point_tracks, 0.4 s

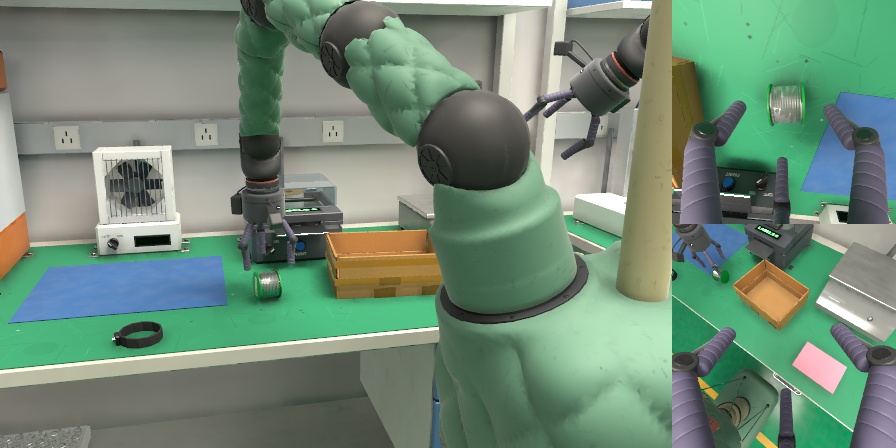R 371 -166 1063, -56 51 65, 30 -61 73, 102. L -139 73 1197, 2 95 32, -68 25 -69, 88. Camera 463, 0 -97 -26
0: (599.1, 85.9, 0.985)
1: (540.5, 147.8, 1.018)
2: (543.6, 114.2, 1.108)
10: (262.6, 201.9, 1.158)
11: (245.0, 267.0, 1.160)
12: (285.6, 251.6, 1.234)

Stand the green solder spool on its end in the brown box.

0: (599.0, 86.0, 0.985)
1: (540.3, 147.9, 1.018)
2: (543.6, 114.2, 1.108)
10: (246.0, 205.8, 1.151)
11: (233.7, 270.7, 1.170)
12: (282.8, 253.3, 1.214)
